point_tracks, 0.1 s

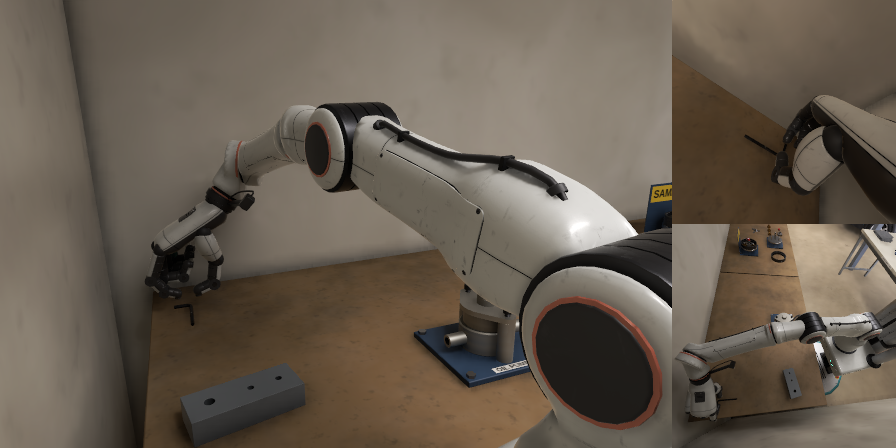R -294 146 921, 2 96 26, -95 10 -29, 7, tips 24 46 155, 25 88 156, 9 62 105, -14 57 94, -30 55 84. Base. Camera 399, -3 -97 -26
0: (181.2, 238.7, 0.890)
1: (194.8, 295.1, 0.925)
2: (180.5, 297.1, 0.917)
3: (0.024, 0.046, 0.155)
4: (0.025, 0.088, 0.156)
5: (0.009, 0.062, 0.105)
6: (-0.014, 0.057, 0.094)
7: (-0.030, 0.055, 0.084)
base: (0.000, 0.000, 0.000)

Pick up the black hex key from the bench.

0: (183.1, 249.7, 0.892)
1: (196.5, 305.6, 0.927)
2: (182.5, 307.7, 0.919)
3: (0.025, 0.046, 0.155)
4: (0.025, 0.087, 0.157)
5: (0.009, 0.061, 0.105)
